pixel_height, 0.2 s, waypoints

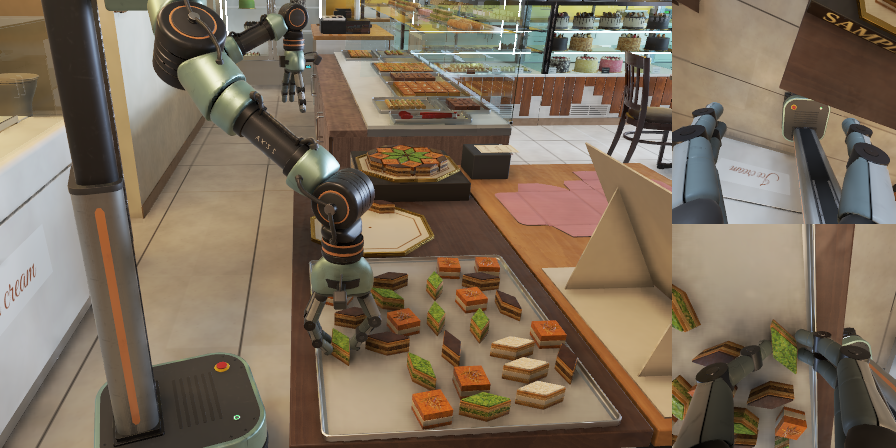R 12 515 715, 0 100 0, -100 0 0, 25, tips 0 -21 145, 12 20 146, -12 22 146. L -117 344 1641, 0 100 0, 35 0 -94, 126, tips 0 75 145, 12 -74 147, -12 -74 147. Base. Camera 546, 0 41 91, 100 -1 0

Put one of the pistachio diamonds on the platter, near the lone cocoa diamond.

R340340031500500500499t500501500i500499500m500499501 L294101202 B500500500
